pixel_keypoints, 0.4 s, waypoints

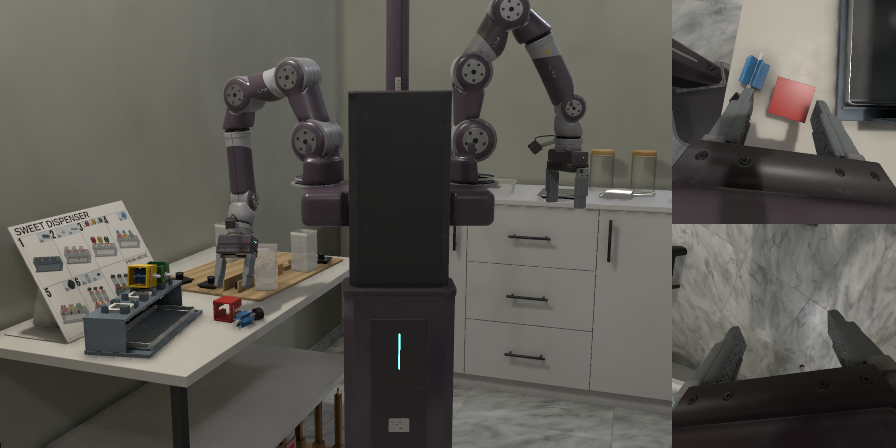R 560 -58 1847, 1 98 19, -37 -17 91, 94. L -261 149 1909, -9 95 -31, -95 1 33, 66. Base. Camera 592, -1 -98 -19

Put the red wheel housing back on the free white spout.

R729390500 L412545517381601509410608505 B500500500
